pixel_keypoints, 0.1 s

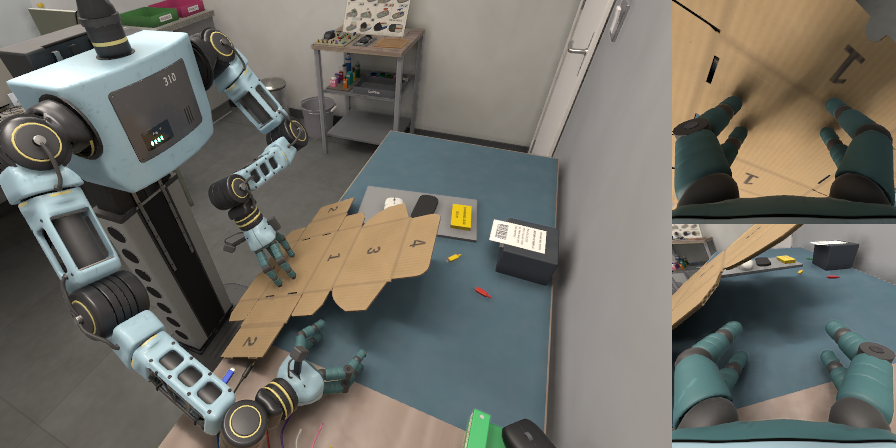R 4 234 682, 64 -33 70, 76 41 -51, 83, tips 19 -50 131, 19 50 131, -19 50 131, -19 -50 131. L -125 103 866, 48 78 41, -13 -39 91, 84, tips 18 50 131, 19 -50 131, -19 -50 131, -19 50 131. Base. Camera 1467, -6 -74 -67

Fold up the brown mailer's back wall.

R471707549488632545532672550t500500500i500500500m500500500r500500500 L421506503449548498449578506t500500500i500500500m500500500r500501501
